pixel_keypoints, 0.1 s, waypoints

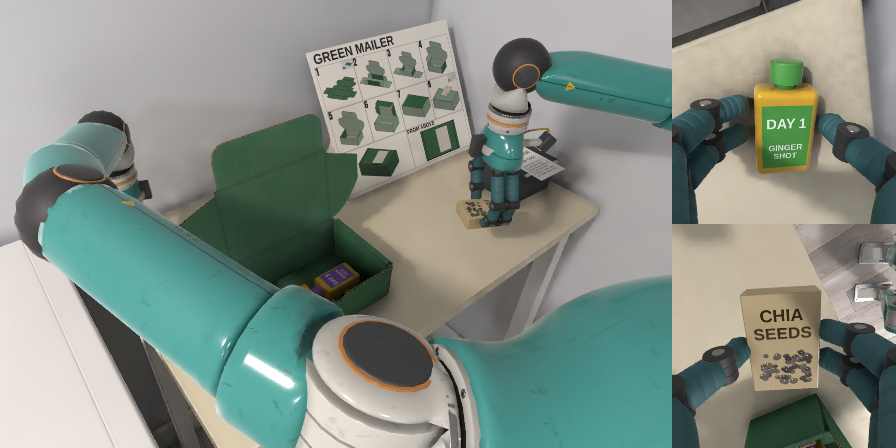R 242 -29 804, -1 77 64, 19 63 -75, 45, tips 0 -31 145, 12 31 146, -12 31 147. L -355 28 892, -6 67 74, -29 -72 63, 49, tips 0 33 145, 12 -32 146, -12 -33 147. Base. Camera 617, 2 -77 -64

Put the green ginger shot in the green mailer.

R663376500640459494653487507t500513497i500490498m500490498 L288450500304504496305539504t500495500i500506500m500507500 B500500500
